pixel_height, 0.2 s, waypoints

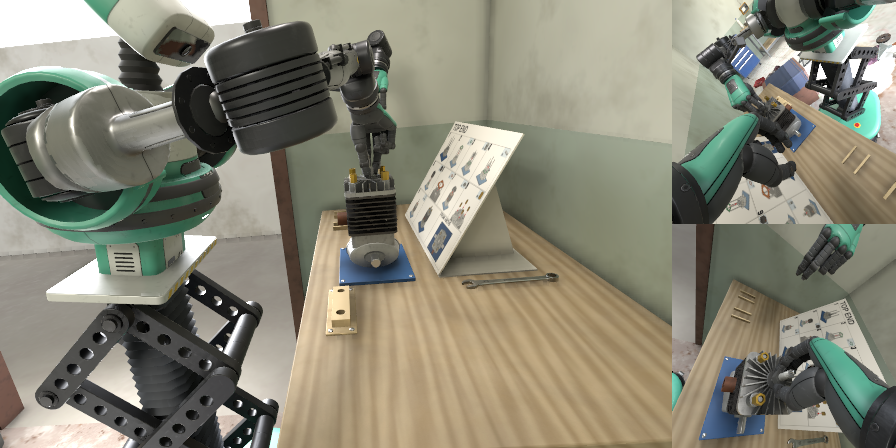R 54 135 774, -1 100 0, 38 0 93, 13, tips 14 33 123, 24 62 125, 6 59 124, -10 40 60, -21 40 54. L 78 65 1024, 0 100 -1, 34 1 94, 20, tips 15 -30 124, 24 -65 126, 7 -64 125, -10 -40 66, -21 -39 59. Base. Camera 347, -3 30 95, 100 9 0

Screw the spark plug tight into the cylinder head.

R366166216500554499487t503505499i499496499m501499500r500501497l500501498 L367124282500500500500t500500501i501500500m500500500r500500500l500500499 B500500500
